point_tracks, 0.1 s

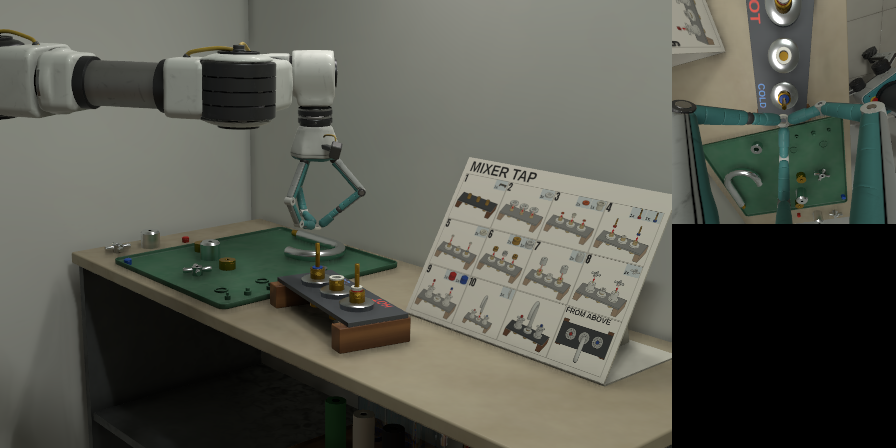R -36 26 1773, 0 97 23, -100 -2 7, 12, tips 0 -12 166, 11 6 167, -11 6 167. Base. Camera 571, 1 -97 -24
0: (314.4, 171.0, 1.745)
1: (323.6, 238.1, 1.772)
2: (305.7, 237.8, 1.774)
3: (0.000, -0.012, 0.166)
4: (0.011, 0.006, 0.167)
5: (-0.011, 0.006, 0.167)
base: (0.000, 0.000, 0.000)

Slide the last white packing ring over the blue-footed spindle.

0: (315.8, 180.4, 1.741)
1: (321.7, 247.5, 1.768)
2: (310.4, 247.3, 1.769)
3: (0.000, -0.006, 0.162)
4: (0.004, 0.002, 0.162)
5: (-0.004, 0.003, 0.163)
